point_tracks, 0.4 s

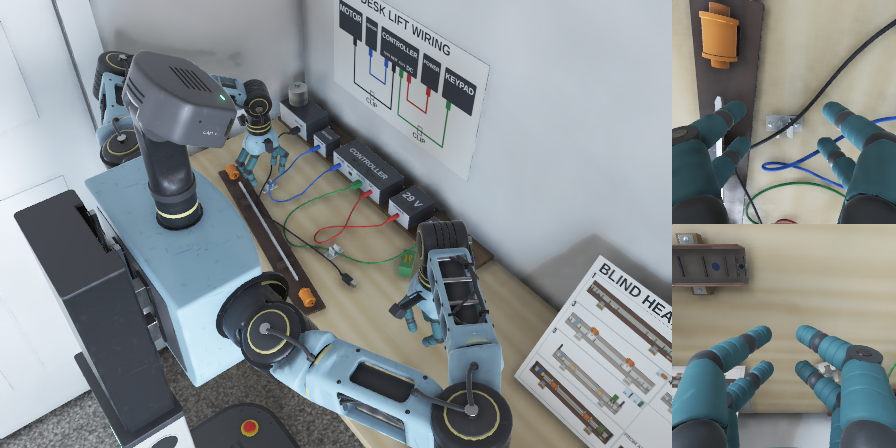R 161 181 1140, 1 69 72, -60 -57 55, 20, tips 19 -18 131, 19 18 131, -19 18 131, -19 -18 131. L -183 -135 1649, 0 69 72, 80 -44 41, 64, tips 19 41 132, 19 -40 131, -19 -40 131, -19 40 131. Base. Camera 1142, 0 -69 -72
0: (434.1, 283.8, 1.053)
1: (434.7, 334.1, 1.129)
2: (419.3, 319.1, 1.151)
3: (0.019, -0.018, 0.131)
4: (0.019, 0.018, 0.131)
5: (-0.019, 0.018, 0.131)
6: (-0.019, -0.018, 0.131)
10: (258.6, 132.3, 1.562)
11: (276.7, 163.2, 1.666)
12: (248.5, 176.6, 1.631)
13: (0.019, 0.041, 0.132)
14: (0.019, -0.040, 0.131)
15: (-0.019, -0.040, 0.131)
16: (-0.019, 0.040, 0.131)
base: (0.000, 0.000, 0.000)

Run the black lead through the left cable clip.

0: (434.0, 283.9, 1.053)
1: (434.6, 334.3, 1.129)
2: (419.1, 319.2, 1.151)
4: (0.019, 0.018, 0.132)
5: (-0.019, 0.017, 0.132)
6: (-0.019, -0.017, 0.131)
10: (262.6, 140.9, 1.567)
11: (280.4, 171.1, 1.671)
12: (252.3, 184.7, 1.636)
13: (0.019, 0.040, 0.132)
